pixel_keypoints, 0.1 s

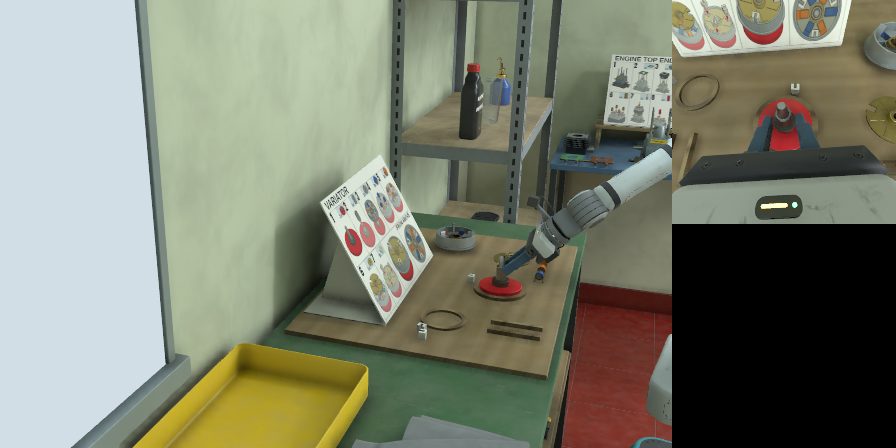R 405 99 1854, -67 59 45, 32 -32 89, 33. Base. Camera 799, 0 -94 -34

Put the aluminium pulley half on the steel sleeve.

R723495496681546497684535497 B500500500
